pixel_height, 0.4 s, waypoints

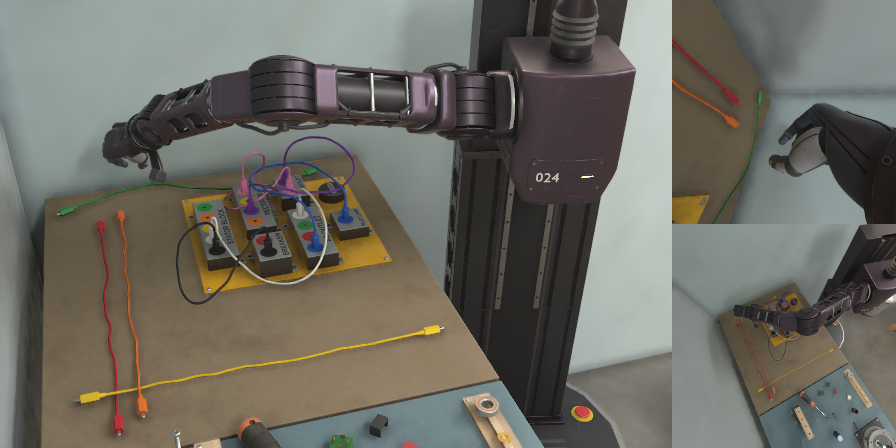R -367 717 1299, 5 76 64, -99 -2 10, 9, tips 13 24 104, 13 55 105, 6 37 62, -8 33 55, -18 33 50. Base. Camera 829, -1 55 84, 100 1 0

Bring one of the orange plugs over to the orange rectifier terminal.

R117199043524461502499t500500500i500500500m500500500r500500500l500500500 B500500500
